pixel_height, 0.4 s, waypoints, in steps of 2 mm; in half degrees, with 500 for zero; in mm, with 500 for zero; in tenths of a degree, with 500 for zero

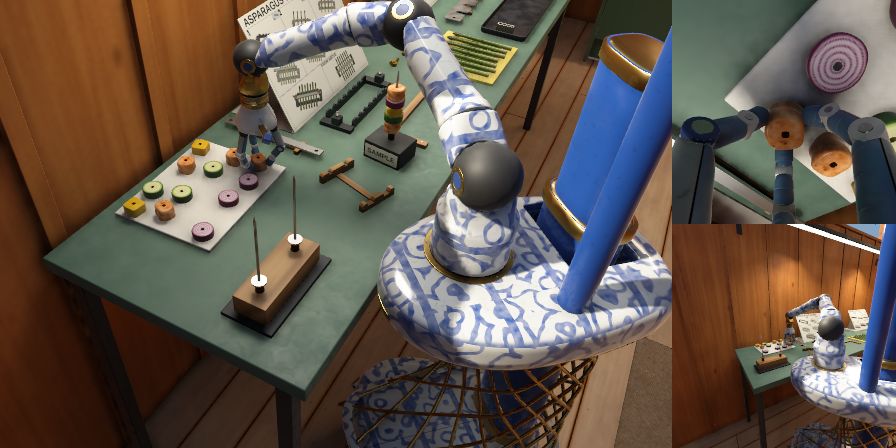R -148 843 1130, 1 100 0, -99 1 16, 32, tips 0 -24 147, 22 14 146, -20 12 146. Base. Camera 1676, 2 68 74, 100 -3 0

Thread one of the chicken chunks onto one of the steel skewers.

R258157418500500500485t500507497i491494496m507496497 B500500500
